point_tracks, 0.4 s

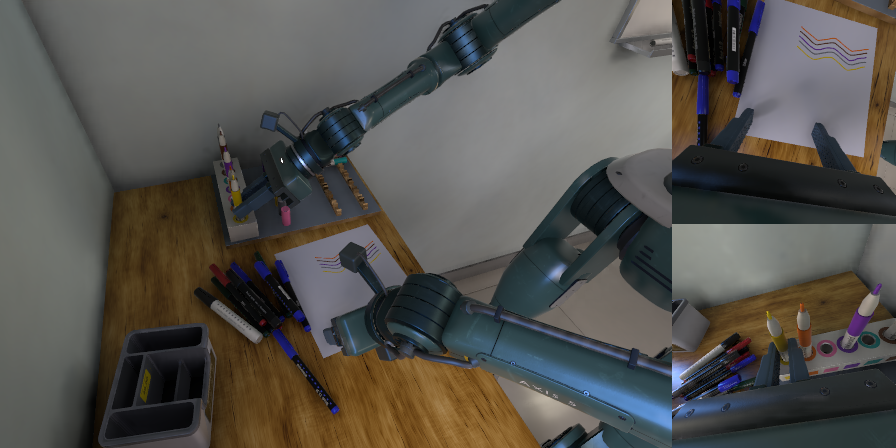R -161 -30 636, -81 57 16, -34 -66 67, 13. L 32 145 547, -25 29 92, 90 -28 33, 80. Base. Camera 501, 4 -71 -70
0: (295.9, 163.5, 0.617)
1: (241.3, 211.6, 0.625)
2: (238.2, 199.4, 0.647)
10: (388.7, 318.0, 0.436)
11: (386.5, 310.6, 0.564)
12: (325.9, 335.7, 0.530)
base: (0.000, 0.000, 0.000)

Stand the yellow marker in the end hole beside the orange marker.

0: (295.9, 164.1, 0.618)
1: (242.2, 215.0, 0.621)
2: (237.5, 197.2, 0.653)
10: (388.9, 320.7, 0.441)
11: (386.7, 313.5, 0.568)
12: (326.7, 338.5, 0.535)
